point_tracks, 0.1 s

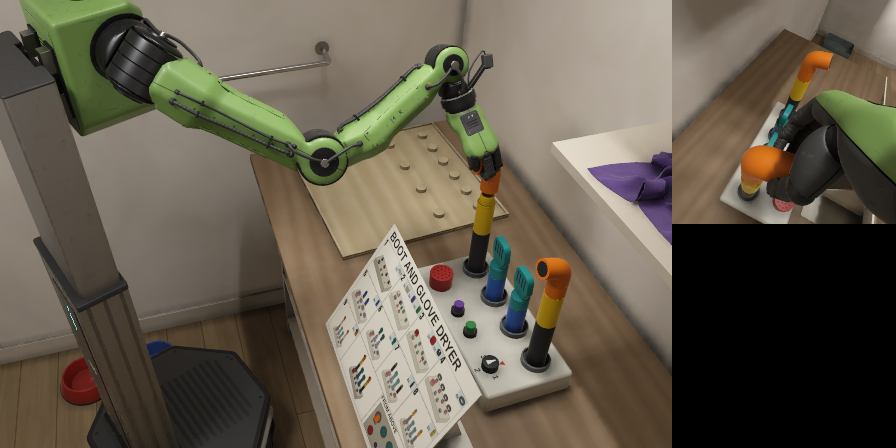R 290 -119 1350, 20 51 84, 36 76 -55, 30, tips 14 22 124, 24 66 125, 6 67 125, -10 43 56. Base. Camera 1187, -2 -75 -67
0: (481.0, 124.1, 1.250)
1: (476.1, 153.7, 1.364)
2: (488.2, 171.6, 1.336)
3: (0.014, 0.022, 0.124)
4: (0.024, 0.066, 0.125)
5: (0.006, 0.067, 0.125)
6: (-0.010, 0.043, 0.056)
base: (0.000, 0.000, 0.000)

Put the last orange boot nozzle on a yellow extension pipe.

0: (480.6, 125.6, 1.253)
1: (477.2, 157.7, 1.363)
2: (485.8, 170.3, 1.343)
3: (0.018, 0.053, 0.114)
4: (0.022, 0.055, 0.121)
5: (0.005, 0.048, 0.116)
